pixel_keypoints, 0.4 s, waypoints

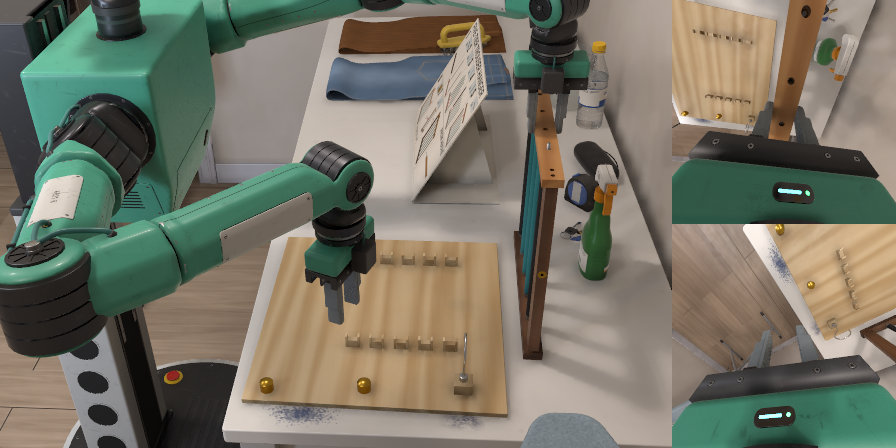R 11 111 1140, 5 82 57, 48 -52 71, 36. L 339 -162 1346, 5 81 58, 99 3 -13, 31. Base. Camera 1757, -5 -82 -57

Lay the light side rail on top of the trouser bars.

R503513500 L712252502718355503692354502 B501500500
